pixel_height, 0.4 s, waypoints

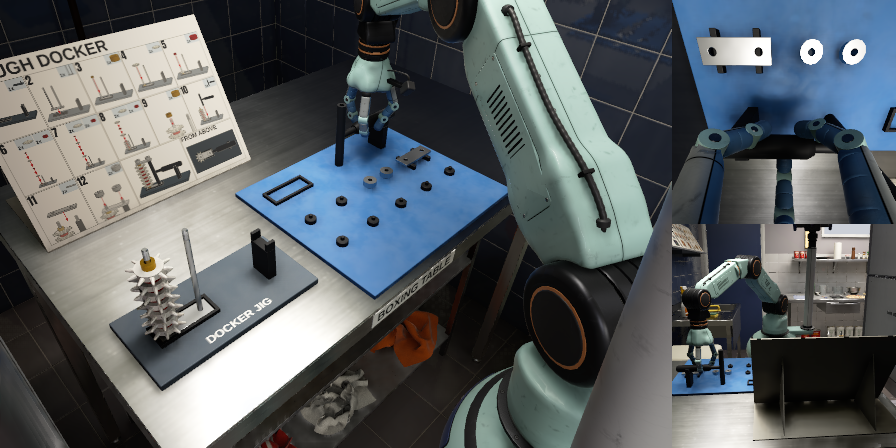R 87 519 935, 0 100 0, -96 0 -27, 31, tips 0 -23 146, 19 10 146, -22 13 147. Base. Camera 598, 3 65 76, 100 -4 0

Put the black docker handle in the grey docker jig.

R367112109500500500481t500507497i492496497m511494495 B500500500
